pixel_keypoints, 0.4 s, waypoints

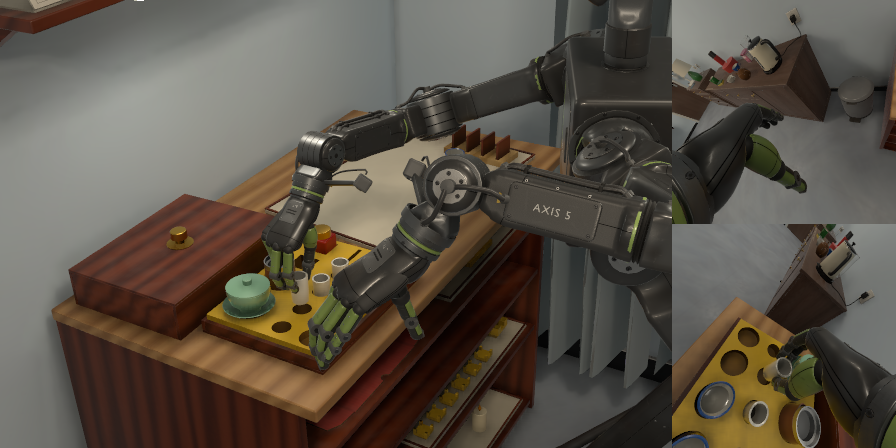R -65 95 1593, 6 88 47, -60 41 -68, 24, tips 15 27 124, 24 67 125, 6 66 125, -10 42 56, -22 42 51. L 38 136 1097, 6 87 49, 98 -15 16, 96, tips 15 12 123, 21 -106 124, 4 -106 125, -13 -107 122, -28 -104 102. Base. Camera 1750, -6 -87 -49

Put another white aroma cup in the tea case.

R457495503468581499456592505t502514497i499492498m500495498r500500500l500500500 L527540500578657500484683500 B500500500
